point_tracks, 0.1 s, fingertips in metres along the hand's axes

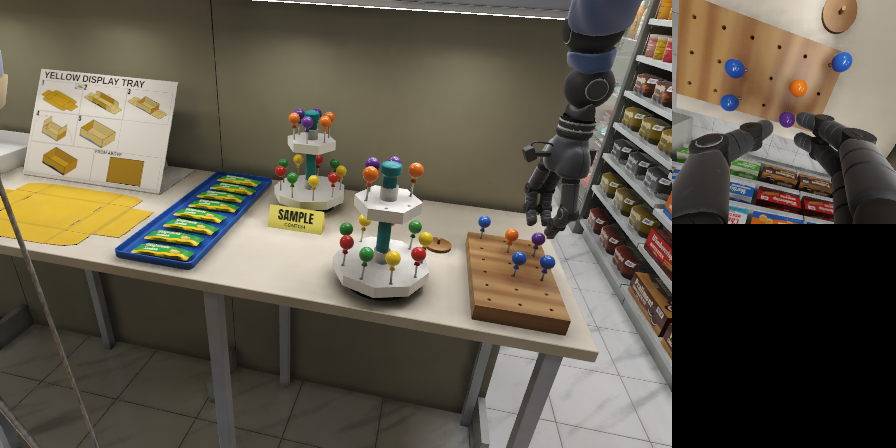R 416 -3 879, -5 88 47, -3 -47 88, 28, tips 0 -26 176, 15 25 178, -15 25 178. Base. Camera 464, 5 -88 -46
0: (561.9, 164.5, 0.822)
1: (549.7, 227.2, 0.857)
2: (538.9, 215.9, 0.900)
3 thumb: (0.000, -0.026, 0.176)
4 index: (0.015, 0.025, 0.178)
5 middle: (-0.015, 0.025, 0.178)
base: (0.000, 0.000, 0.000)

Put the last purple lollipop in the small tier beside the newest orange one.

0: (560.8, 167.6, 0.825)
1: (548.7, 230.0, 0.860)
2: (538.0, 218.5, 0.902)
3 thumb: (0.000, -0.025, 0.176)
5 middle: (-0.015, 0.024, 0.177)
